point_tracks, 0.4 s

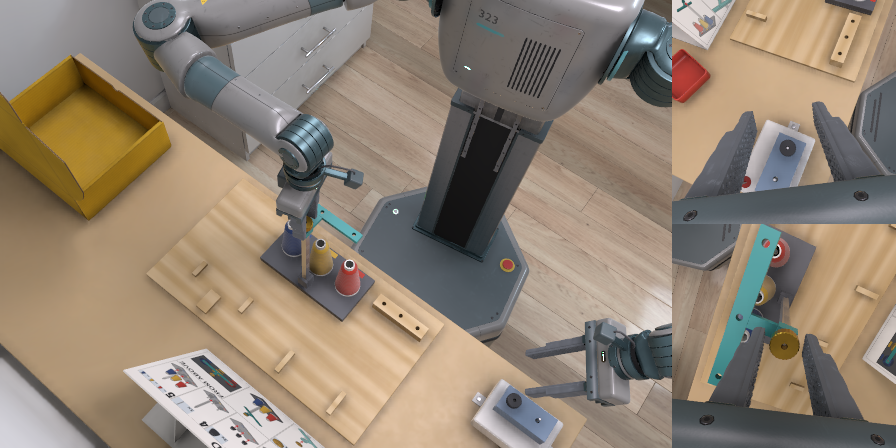R -58 -2 1245, -4 47 88, -41 80 -44, 39. L 350 262 1163, -59 30 75, 14 -88 46, 58. Camera 1403, 2 -46 -89
0: (303.9, 188.8, 1.139)
1: (310.8, 209.3, 1.258)
2: (297.3, 234.5, 1.232)
10: (594.2, 362.6, 1.072)
11: (534.0, 350.5, 1.181)
12: (533.7, 394.1, 1.145)

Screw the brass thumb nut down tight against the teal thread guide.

0: (304.3, 188.9, 1.140)
1: (296.3, 209.9, 1.257)
2: (312.2, 233.9, 1.234)
10: (594.1, 362.6, 1.073)
11: (533.9, 350.6, 1.181)
12: (533.7, 394.2, 1.145)
